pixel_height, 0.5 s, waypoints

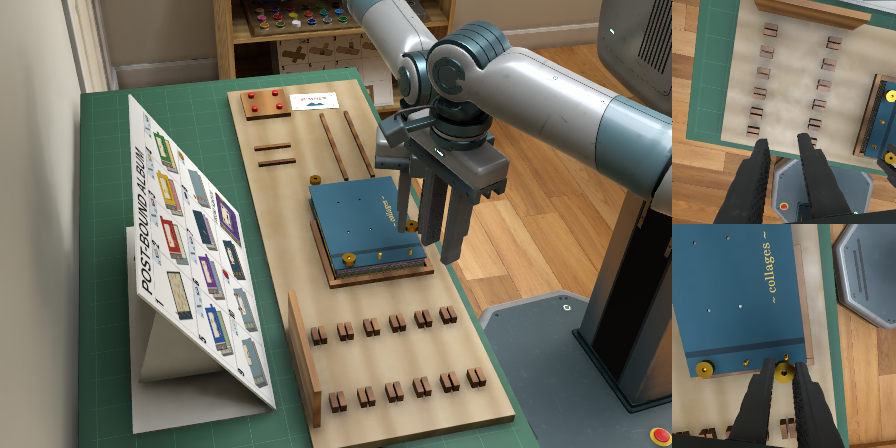R 140 812 926, 0 100 0, 100 0 -6, 19. L 151 680 737, 0 100 0, -54 0 84, 29. Base. Camera 924, 2 66 75, 100 -3 0

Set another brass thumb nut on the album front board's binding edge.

R412223113500497500481 L440242245 B500500500
